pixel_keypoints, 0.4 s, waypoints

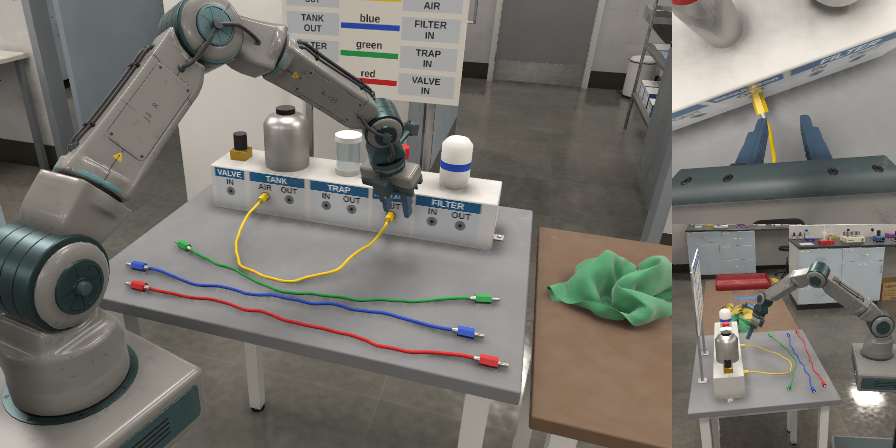R 126 -33 1177, 21 65 73, 84 27 -48, 36. Base. Camera 1450, 1 -89 -46

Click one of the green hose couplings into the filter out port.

R574426445580488445599505430 B500500500
